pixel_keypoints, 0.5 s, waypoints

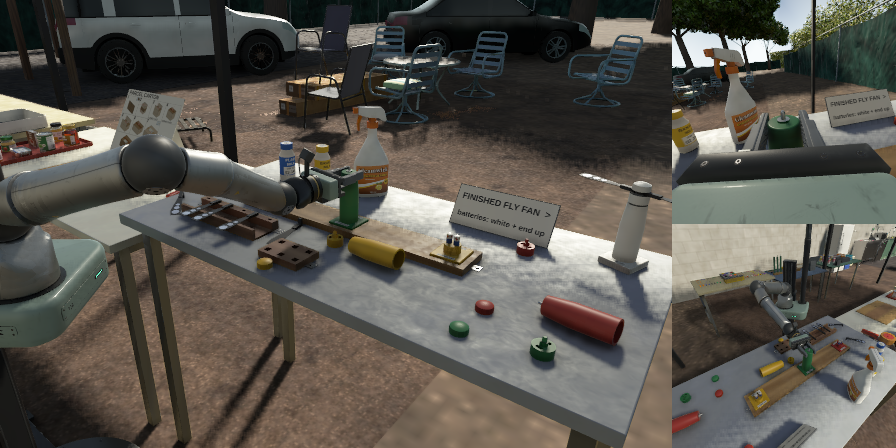R 41 -129 1296, 75 -32 57, 66 31 -69, 40. Base. Camera 566, 0 -91 -41

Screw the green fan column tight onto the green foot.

R474439509510420498521427500 B500500500
